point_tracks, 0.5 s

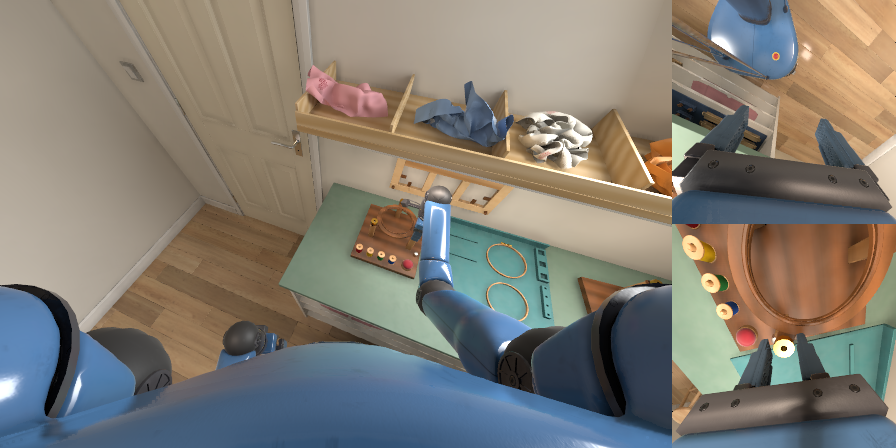R 322 39 895, 0 55 83, 43 -75 50, 36. L -212 381 693, 0 55 84, -100 0 0, 94. Base. Camera 1735, 0 -55 -84
0: (425.9, 215.4, 0.795)
1: (413.8, 238.3, 0.881)
2: (417.4, 227.4, 0.909)
10: (254.9, 342.2, 0.593)
11: (248.1, 346.2, 0.693)
12: (284.9, 346.2, 0.693)
base: (0.000, 0.000, 0.000)

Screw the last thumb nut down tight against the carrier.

0: (425.8, 215.3, 0.794)
1: (420.9, 237.8, 0.882)
2: (410.6, 227.8, 0.907)
